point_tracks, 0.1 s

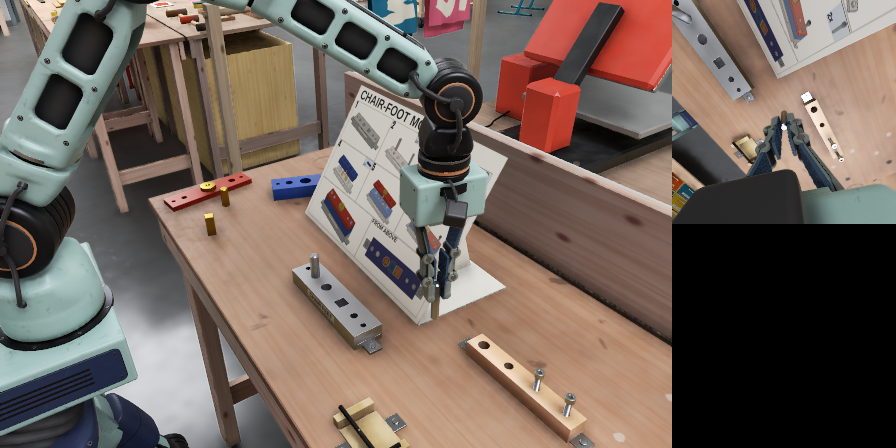R 143 86 772, 5 85 53, 96 -19 21, 10. Base. Camera 1506, -4 -85 -53
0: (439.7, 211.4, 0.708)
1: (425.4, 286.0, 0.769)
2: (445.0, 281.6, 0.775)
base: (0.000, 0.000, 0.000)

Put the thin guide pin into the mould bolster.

0: (402.7, 203.8, 0.729)
1: (394.2, 276.4, 0.790)
2: (407.0, 273.6, 0.795)
